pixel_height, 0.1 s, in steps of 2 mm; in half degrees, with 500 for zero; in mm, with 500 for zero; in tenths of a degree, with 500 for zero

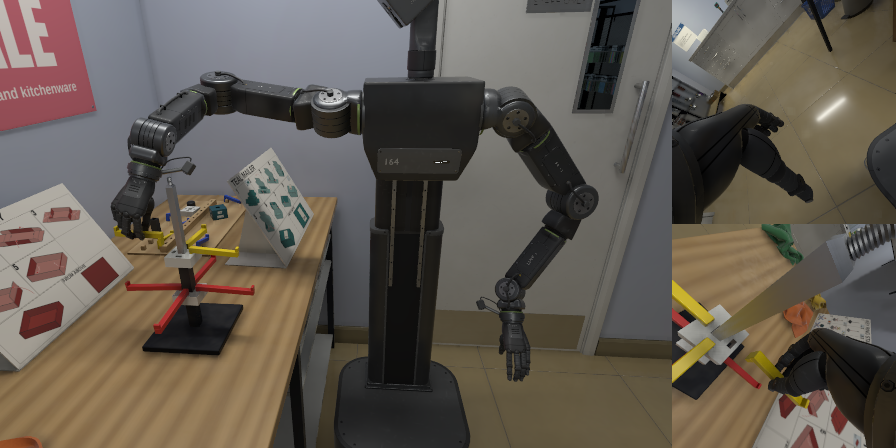R -414 343 767, -23 95 22, -14 20 -97, 8, tips 13 25 106, 18 46 105, 2 45 103, -8 34 56, -18 33 50. L 456 798 867, 0 100 0, 9 0 100, 81, tips 13 10 103, 18 -89 104, 3 -90 105, -11 -90 102, -24 -88 86. Base. Camera 1386, -1 39 92, 100 2 0

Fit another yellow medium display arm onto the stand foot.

R143232523501497500492t501507499i500495498m501496498r500500500l500500500 Lt500500500 B500500500
